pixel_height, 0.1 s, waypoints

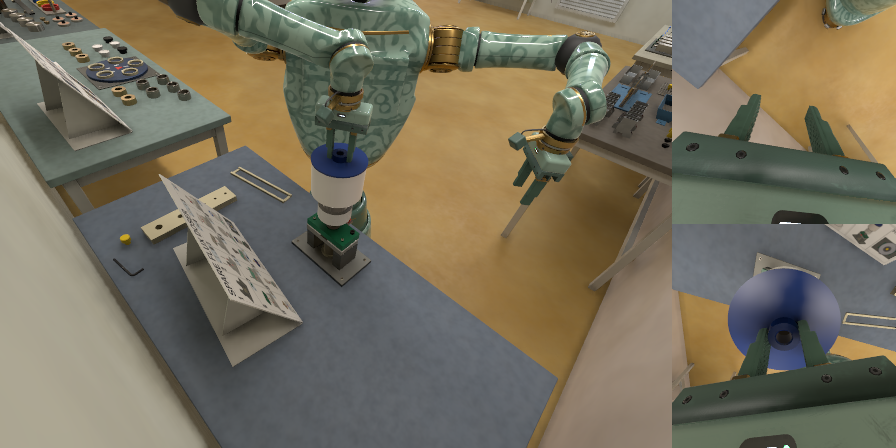R 40 429 626, 0 100 0, -97 0 25, 35. L 473 467 578, 0 100 0, 13 0 99, 56. Base. Camera 792, 5 73 69, 100 -7 0

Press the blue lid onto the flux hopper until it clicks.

R339153363501500500490 L522189326500500500500 B500500500
